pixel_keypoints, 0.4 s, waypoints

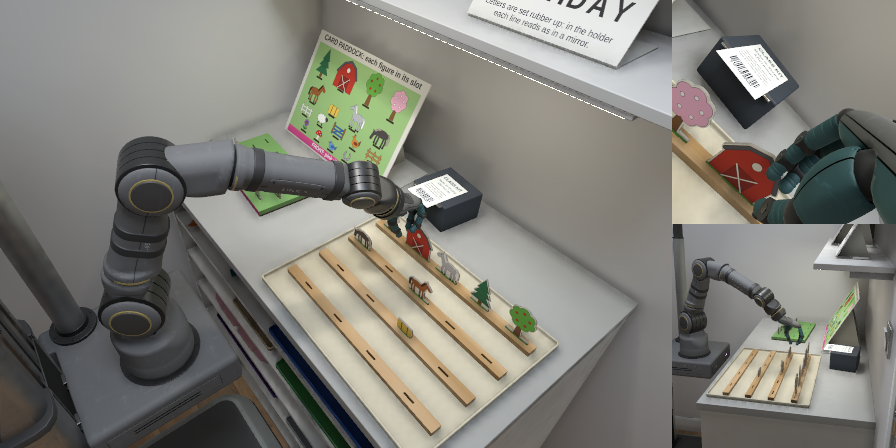R 135 10 946, 10 69 71, 81 -47 35, 15, tips 13 25 104, 17 53 105, 3 53 105. Base. Camera 769, -1 -73 -68

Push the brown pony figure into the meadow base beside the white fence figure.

R586491435576565440590552441t500499500i500500500m500500500 B500500500
